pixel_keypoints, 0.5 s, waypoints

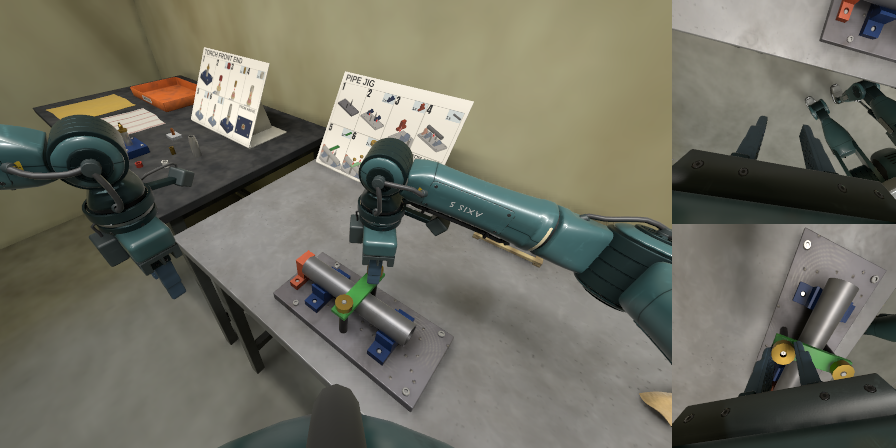R 67 81 522, 0 75 66, -9 66 -74, 29. L -254 83 437, 0 75 66, 76 43 -48, 46. Base. Head 0 41. Camera 1335, 0 -75 -66

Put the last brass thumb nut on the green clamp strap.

R543490500536546510536587489 L294489500 B500500500
